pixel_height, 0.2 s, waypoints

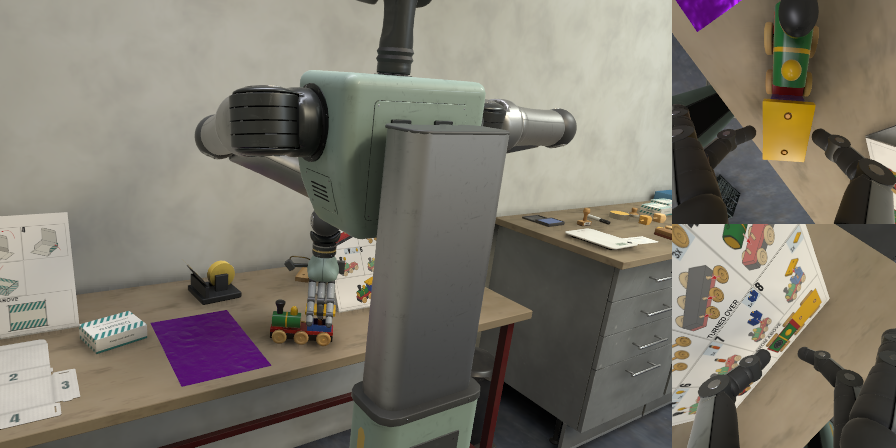R 295 478 1508, 0 91 41, 95 13 -28, 31, tips 0 -25 145, 23 102 129, 0 24 147, -23 103 129. L 2 578 1215, 0 100 -1, 1 1 100, 62, tips 0 41 139, 23 -101 131, 0 -39 139, -23 -101 131. Base. Camera 669, 2 28 96, 100 -7 0

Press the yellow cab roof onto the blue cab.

R421242191500499500501t500500500i500500500m500501500r500500500 L320307093500500500499t500499498i500499499m500500499r500498498 B500501500
